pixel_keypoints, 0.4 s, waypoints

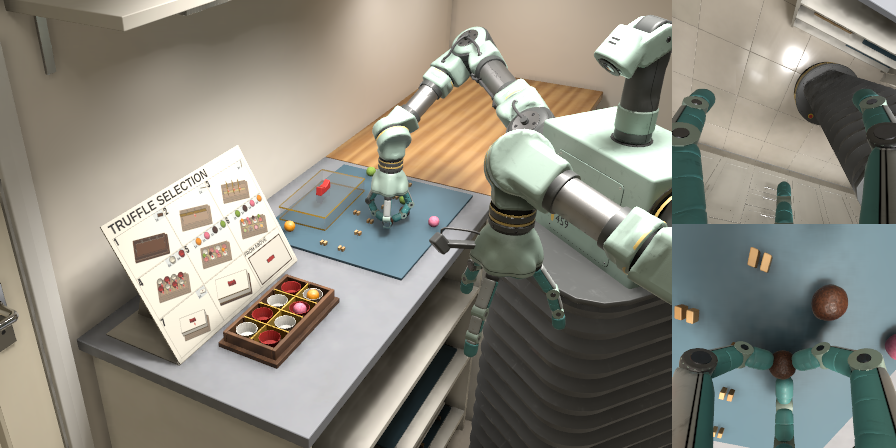R 131 -4 1839, 0 87 50, 78 31 -55, 21, tips 0 -20 132, 16 8 132, -15 9 133. L 228 130 1030, 0 87 50, -40 -46 80, 142, tips 0 82 147, 71 -41 147, -71 -41 147. Base. Camera 1786, 0 -87 -50

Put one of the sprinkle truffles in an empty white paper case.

R554410488547473487556478491t500503499i495498497m504497498 L670528500629591500695687500 B500500500
